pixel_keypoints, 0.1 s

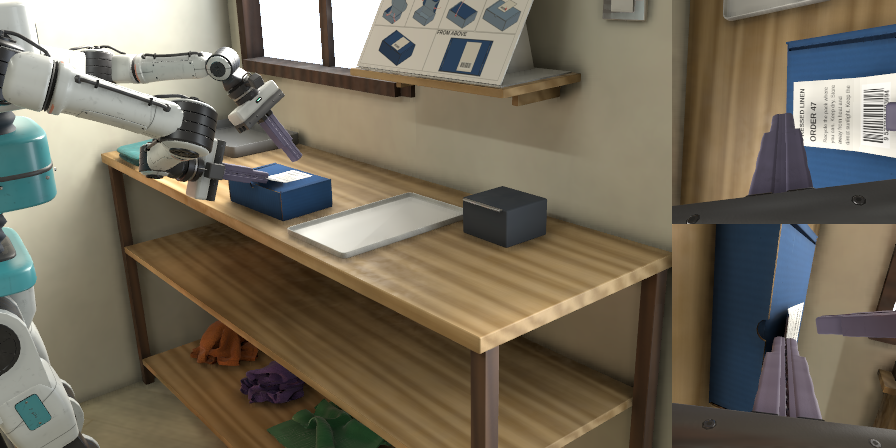R -166 -104 1737, 75 9 65, 21 -97 -11, 0. L -95 -158 1799, 59 75 31, -57 66 -49, 0. Base. Camera 1350, -6 -94 -33

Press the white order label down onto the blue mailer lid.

R378418500424433500425424500 L428350503457415503463406503 B500500500
